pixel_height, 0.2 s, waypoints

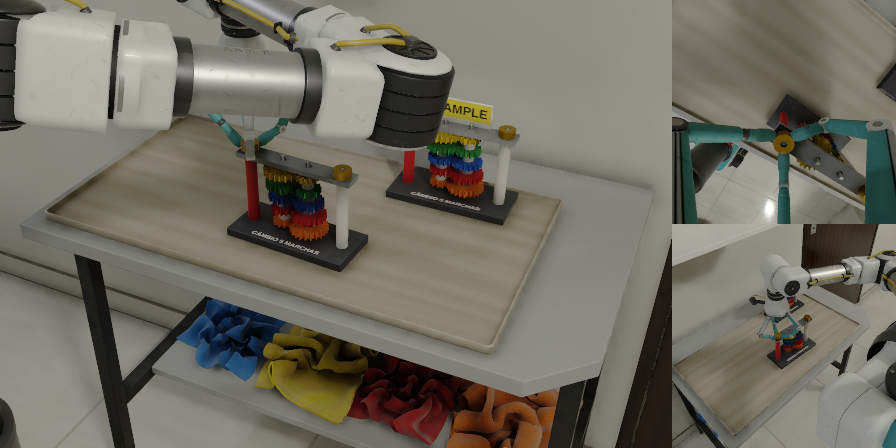R -126 615 1098, 0 100 0, 91 0 -41, 22, tips 0 -18 167, 15 8 167, -15 9 167. Base. Camera 739, 0 55 83, 100 0 0

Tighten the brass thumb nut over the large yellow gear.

R250160124500511500486t500503499i495499498m505496497 B500500500
